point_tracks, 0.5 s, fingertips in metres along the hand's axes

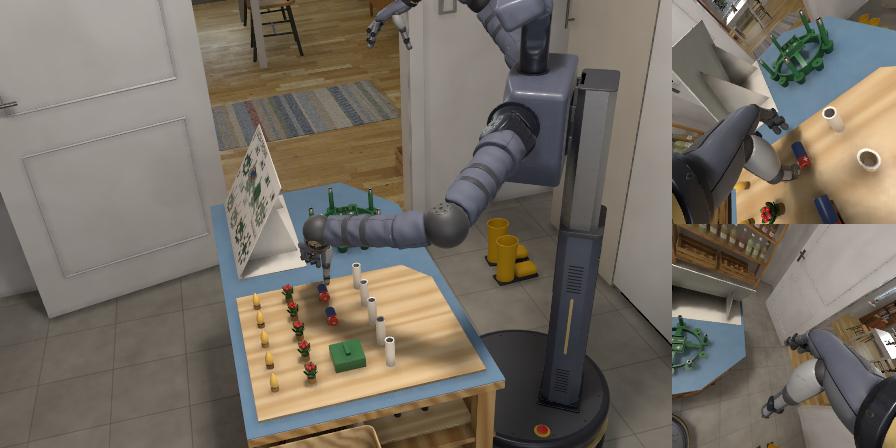R 156 -522 2056, 8 84 54, -93 -13 35, 96, tips 15 -12 123, 21 106 124, 4 106 125, -13 107 122, -28 104 102. L -30 121 1807, 7 84 54, 19 52 -83, 60, tips 15 -9 124, 24 -84 125, 6 -85 125, -10 -40 66, -21 -39 60. Base. Camera 1161, -8 -84 -54
0: (387.1, 2.4, 1.992)
1: (407.8, 44.8, 2.036)
2: (369.8, 42.9, 2.076)
3 thumb: (0.015, -0.012, 0.123)
4 index: (0.021, 0.106, 0.124)
5 middle: (0.004, 0.106, 0.125)
6 ring: (-0.013, 0.107, 0.122)
7 little: (-0.028, 0.104, 0.102)
10: (319.0, 231.2, 1.742)
11: (325.8, 279.3, 1.774)
12: (320.5, 261.3, 1.840)
13 thumb: (0.015, -0.009, 0.124)
14 index: (0.024, -0.084, 0.125)
15 middle: (0.006, -0.085, 0.125)
16 ring: (-0.010, -0.040, 0.066)
17 little: (-0.021, -0.039, 0.060)
base: (0.000, 0.000, 0.000)

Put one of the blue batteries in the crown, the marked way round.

10: (318.5, 235.4, 1.749)
11: (325.3, 283.3, 1.780)
12: (320.2, 265.3, 1.847)
13 thumb: (0.015, -0.010, 0.124)
14 index: (0.024, -0.083, 0.125)
